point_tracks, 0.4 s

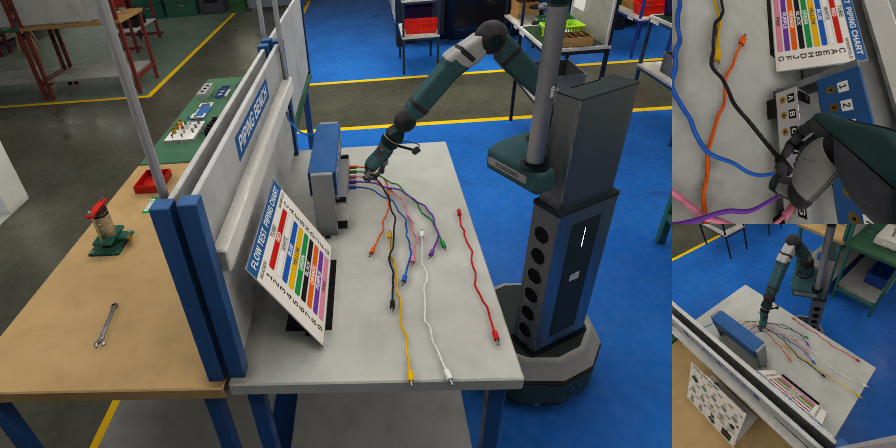R 132 -162 1754, -6 56 83, -80 46 -37, 2, tips 17 34 108, 19 58 107, 7 44 63. Base. Camera 964, -9 -83 -55
0: (376.8, 154.5, 1.654)
1: (374.8, 175.9, 1.758)
2: (369.9, 178.6, 1.749)
3: (0.017, 0.034, 0.108)
4: (0.019, 0.058, 0.107)
5: (0.007, 0.044, 0.063)
base: (0.000, 0.000, 0.000)

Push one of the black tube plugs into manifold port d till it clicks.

0: (376.6, 159.6, 1.639)
1: (373.9, 177.6, 1.749)
2: (370.5, 181.2, 1.741)
3: (0.020, 0.055, 0.094)
4: (0.022, 0.041, 0.096)
5: (0.007, 0.045, 0.063)
